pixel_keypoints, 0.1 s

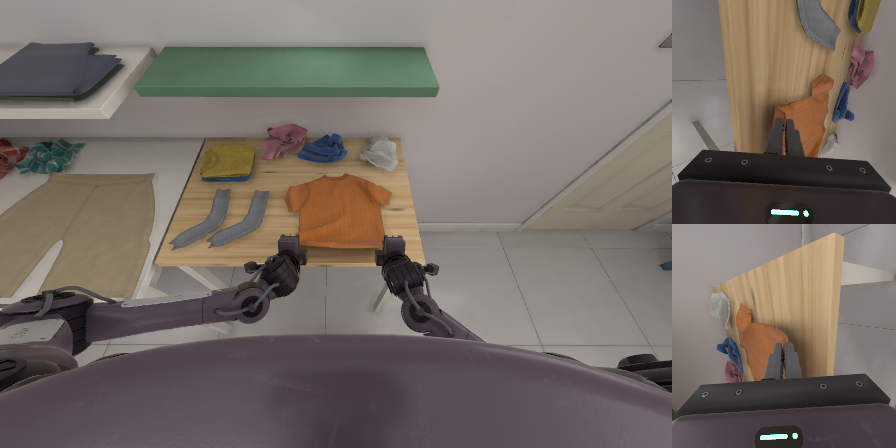R 149 64 732, 1 -26 96, -1 96 26, 3. L -119 61 733, 1 -26 97, 1 -97 -26, 4. Base. Head 0 58. Camera 719, 0 -53 -85

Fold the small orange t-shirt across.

R558565506549533506548548508 L451564505459532505459547507 B500500500
